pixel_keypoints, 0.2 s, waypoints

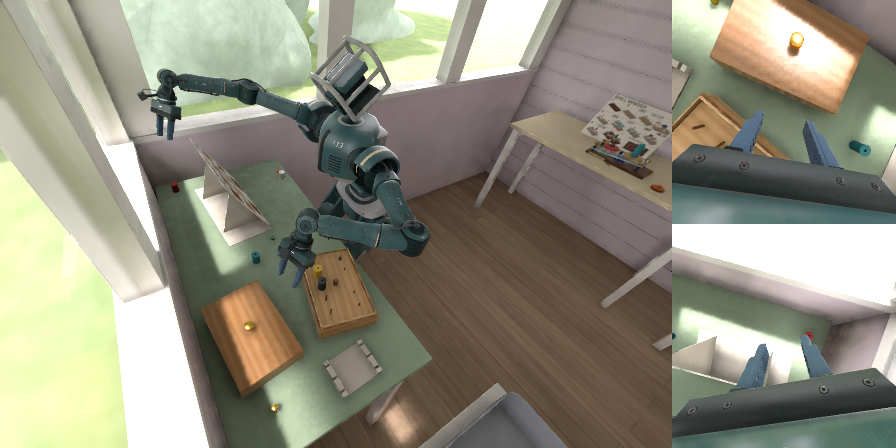R -675 -352 1193, -26 89 38, -87 -39 31, 45. L -149 167 943, -33 84 43, -75 -51 42, 56. Base. Camera 949, 8 -71 -70

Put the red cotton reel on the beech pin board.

R331319500 L462532500 B510480499
